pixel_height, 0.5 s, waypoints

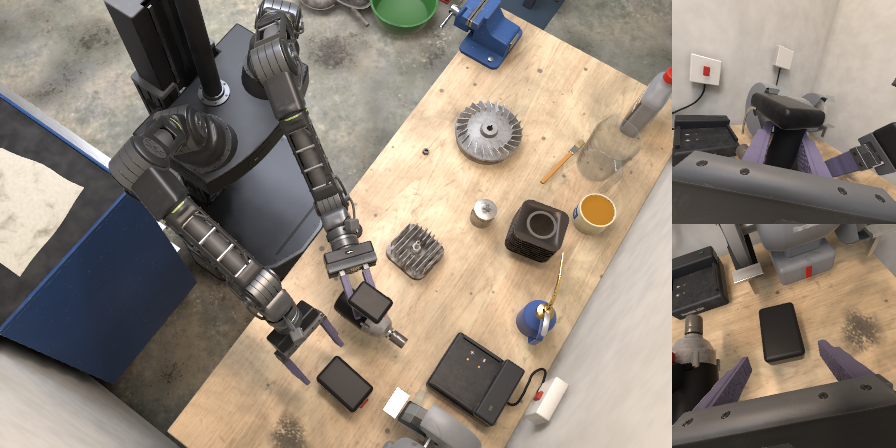R -19 1422 247, 45 80 -40, -66 0 -75, 100. L 80 1350 342, 30 1 -95, -95 -1 -30, 34. Camera 1525, 1 93 37, 100 -1 0

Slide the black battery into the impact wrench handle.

R326363100496501495500 L365297183499501498466
